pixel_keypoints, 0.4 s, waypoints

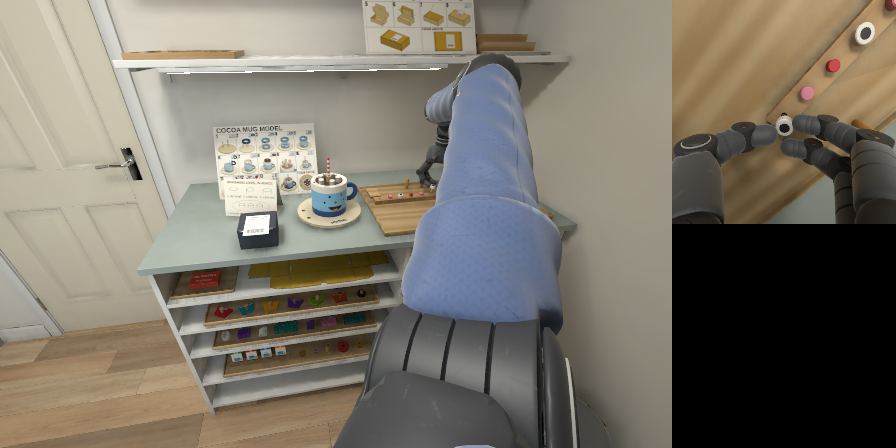R 404 -156 1190, -1 82 57, -75 -38 54, 9, tips 0 -19 158, 15 18 160, -15 7 158. Base. Head -60 32. Camera 559, 0 -85 -53

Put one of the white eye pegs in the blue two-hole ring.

R600371431594415448591413442t500502499i500497499m500500500 B500500500
